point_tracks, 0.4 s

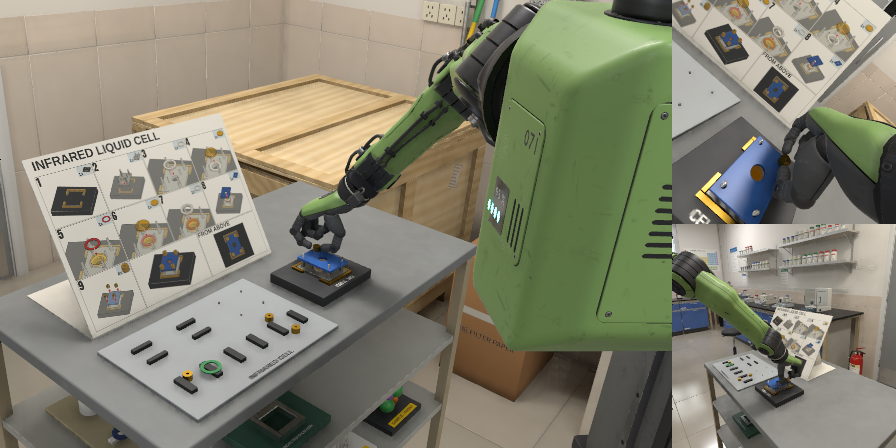R -37 53 1330, -7 90 42, -88 -25 39, 8, tips 16 31 106, 21 63 108, 7 44 75, -10 40 66. Base. Camera 658, 7 -90 -42
0: (319.8, 193.3, 1.280)
1: (322.1, 251.9, 1.325)
2: (309.8, 248.1, 1.335)
3: (0.016, 0.031, 0.106)
4: (0.021, 0.063, 0.108)
5: (0.007, 0.044, 0.075)
6: (-0.010, 0.040, 0.066)
base: (0.000, 0.000, 0.000)

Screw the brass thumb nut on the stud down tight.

0: (319.7, 193.1, 1.280)
1: (320.4, 251.2, 1.326)
2: (311.5, 248.4, 1.334)
3: (0.010, 0.038, 0.105)
4: (0.026, 0.053, 0.106)
5: (0.007, 0.044, 0.074)
6: (-0.010, 0.040, 0.067)
